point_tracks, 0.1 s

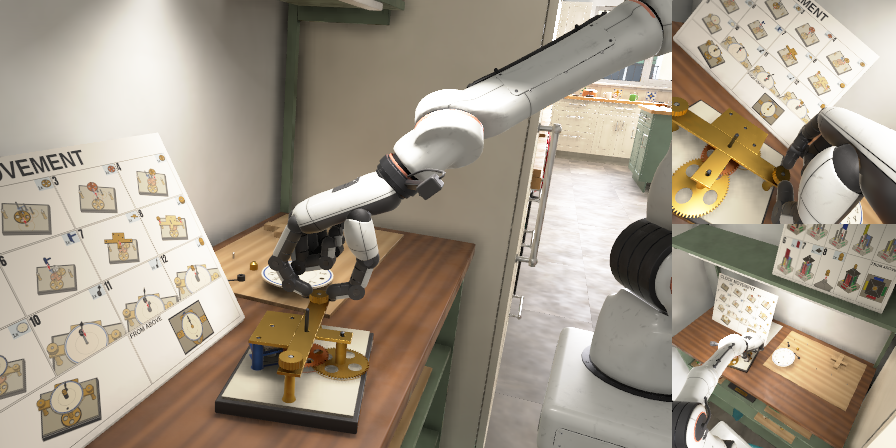R -25 106 785, -14 95 28, -98 -17 10, 7, tips 19 47 154, 25 85 155, 9 64 89, -15 61 79, -31 60 73. Camera 390, 7 -96 -29
0: (328.6, 217.1, 0.751)
1: (326.3, 300.5, 0.784)
2: (307.7, 297.0, 0.786)
3: (0.019, 0.047, 0.154)
4: (0.025, 0.085, 0.155)
5: (0.009, 0.064, 0.089)
6: (-0.015, 0.061, 0.079)
7: (-0.031, 0.060, 0.073)

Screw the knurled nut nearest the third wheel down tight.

0: (329.8, 218.7, 0.749)
1: (325.8, 301.8, 0.782)
2: (312.2, 298.5, 0.787)
3: (0.029, 0.061, 0.148)
4: (0.027, 0.073, 0.150)
6: (-0.014, 0.060, 0.079)
